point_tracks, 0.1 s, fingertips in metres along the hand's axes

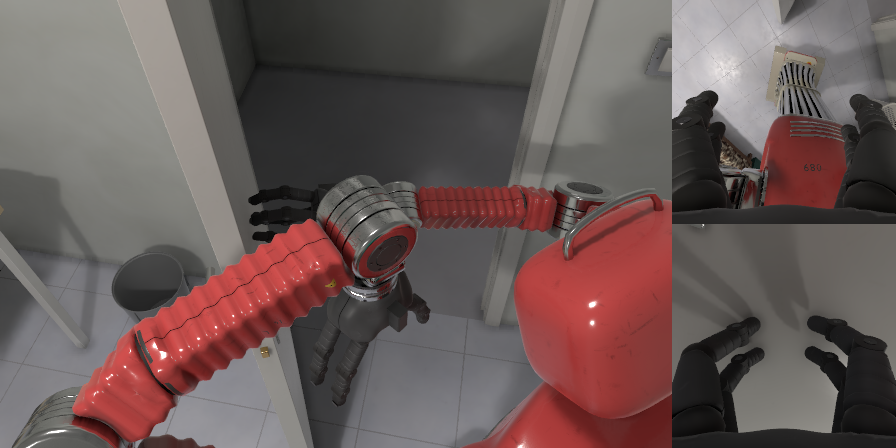R -127 -9 1010, -99 7 -10, 7 -40 -91, 46, tips 18 -31 147, 18 31 147, -18 31 146, -18 -30 146. L 44 148 746, 7 62 78, 71 -58 40, 126, tips 18 74 147, 18 -74 147, -18 -74 147, -18 74 147. Camera 1931, -7 -62 -78
0: (330.0, 212.3, 1.023)
1: (259.2, 225.4, 1.041)
2: (257.2, 209.1, 0.980)
3 thumb: (0.018, -0.031, 0.147)
4 index: (0.018, 0.031, 0.147)
5 middle: (-0.018, 0.031, 0.146)
6 ring: (-0.018, -0.030, 0.146)
10: (368.3, 292.3, 0.651)
11: (410.2, 306.1, 0.774)
12: (327.8, 384.8, 0.717)
13 thumb: (0.018, 0.074, 0.147)
14 index: (0.018, -0.074, 0.147)
15 middle: (-0.018, -0.074, 0.147)
16 ring: (-0.018, 0.074, 0.147)

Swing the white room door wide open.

0: (296.2, 217.2, 1.013)
1: (226.6, 231.5, 1.037)
2: (220.4, 215.1, 0.975)
4 index: (0.018, 0.032, 0.147)
6 ring: (-0.018, -0.031, 0.146)
10: (368.5, 292.5, 0.651)
11: (410.5, 306.2, 0.774)
12: (328.0, 385.1, 0.716)
